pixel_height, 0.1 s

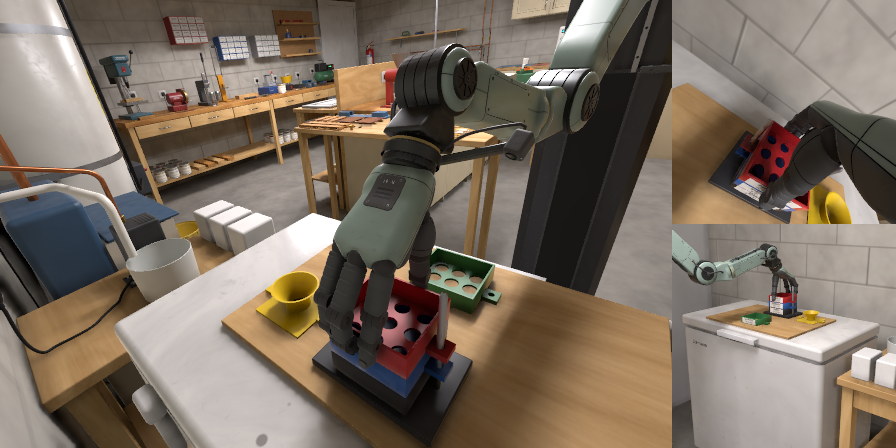R 40 263 270, 0 100 -2, -66 -1 -75, 105, tips 19 -6 149, 27 119 151, 5 116 150, -16 116 145. Camera 373, -5 46 88, 100 10 0

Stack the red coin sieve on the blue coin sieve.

R394299126500500500499t500501501i500501500m500500500r500500500
